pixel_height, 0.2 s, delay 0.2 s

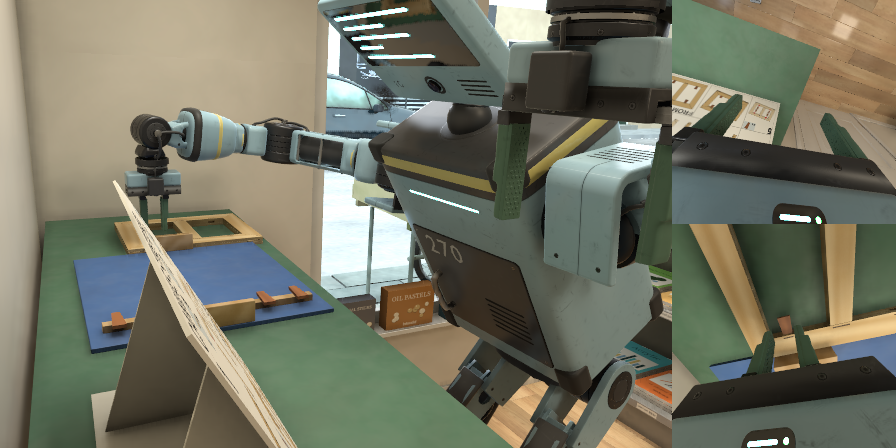R -390 337 1215, -1 100 1, 90 0 44, 29. L 170 93 387, 0 100 0, 49 0 -87, 110. Base. Camera 388, 1 25 97, 100 -4 0

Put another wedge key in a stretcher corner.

R147229068500500500500 L571221295 B500500500
